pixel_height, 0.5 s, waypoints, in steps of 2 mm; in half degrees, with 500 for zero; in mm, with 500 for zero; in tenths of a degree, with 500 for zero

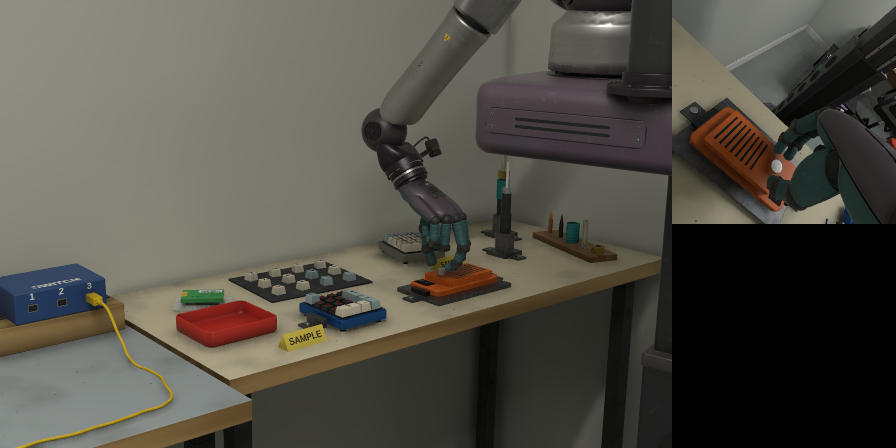R 176 436 1544, 1 100 0, 74 -1 -67, 26, tips 15 26 124, 24 67 125, 6 67 125, -10 40 66, -22 39 60. Base. Camera 1311, 0 24 97, 100 0 0

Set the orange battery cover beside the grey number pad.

R441265433500504500498t500502500i500498500m500497500r500500501l500500501 B500500500
